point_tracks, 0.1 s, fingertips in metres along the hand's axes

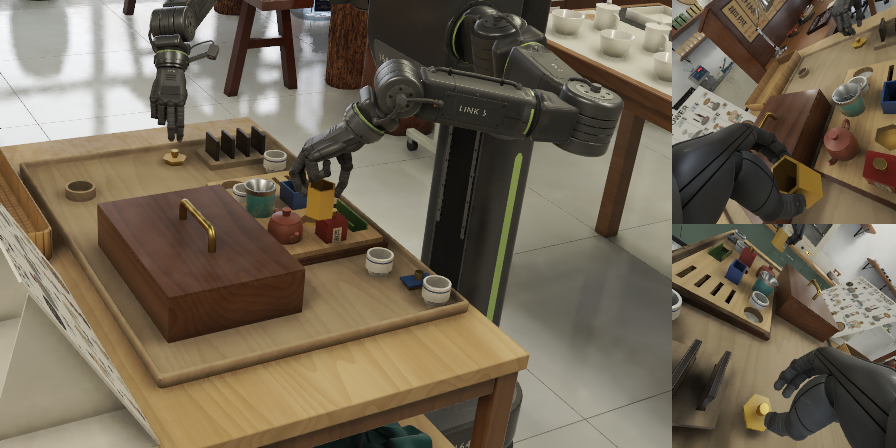R -300 -173 1897, -8 89 46, 8 46 -88, 24, tips 12 21 105, 20 58 106, 5 58 105, -8 34 56, -18 33 50. L -22 -53 1534, -9 89 45, 99 11 -1, 35, tips 12 -15 104, 20 -63 105, 6 -63 105, -9 -35 47, -18 -35 43. Base. Camera 1614, 9 -88 -46
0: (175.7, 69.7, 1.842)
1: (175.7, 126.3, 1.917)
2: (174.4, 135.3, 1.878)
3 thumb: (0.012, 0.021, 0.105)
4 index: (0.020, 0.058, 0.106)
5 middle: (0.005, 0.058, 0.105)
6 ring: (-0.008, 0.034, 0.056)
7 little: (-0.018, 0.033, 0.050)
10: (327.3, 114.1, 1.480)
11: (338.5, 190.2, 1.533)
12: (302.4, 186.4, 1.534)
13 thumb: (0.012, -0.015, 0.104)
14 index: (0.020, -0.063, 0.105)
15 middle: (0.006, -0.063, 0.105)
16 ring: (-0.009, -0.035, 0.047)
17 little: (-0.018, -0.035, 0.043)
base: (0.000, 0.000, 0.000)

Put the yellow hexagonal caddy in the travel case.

0: (175.4, 73.5, 1.846)
1: (175.4, 129.8, 1.920)
2: (174.1, 138.9, 1.882)
3 thumb: (0.013, 0.021, 0.105)
5 middle: (0.005, 0.057, 0.106)
7 little: (-0.018, 0.033, 0.051)
10: (325.6, 98.4, 1.539)
11: (331.2, 172.5, 1.590)
12: (307.0, 167.5, 1.598)
13 thumb: (0.014, -0.033, 0.100)
14 index: (0.019, -0.054, 0.103)
15 middle: (0.005, -0.055, 0.103)
